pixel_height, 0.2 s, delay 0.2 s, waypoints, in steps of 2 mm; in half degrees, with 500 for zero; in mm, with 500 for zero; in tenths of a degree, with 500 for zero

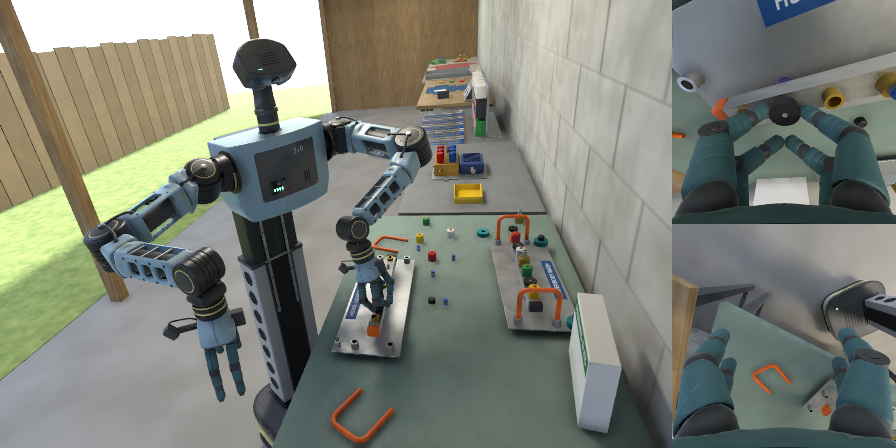R -281 577 626, 1 100 0, -26 0 97, 112, tips 18 -65 131, 19 65 131, -19 65 131, -19 -65 131. L 41 681 923, 26 95 -16, 52 0 85, 29, tips 18 23 130, 19 -22 131, -19 -7 126, -19 9 127. Base. Camera 1607, -5 43 90, 99 12 0

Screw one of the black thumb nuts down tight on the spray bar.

R228366515t500501500i500499500m500500500r500500500 L382300464500438500511t500505501i500493500m500481504r500518504 B500500500
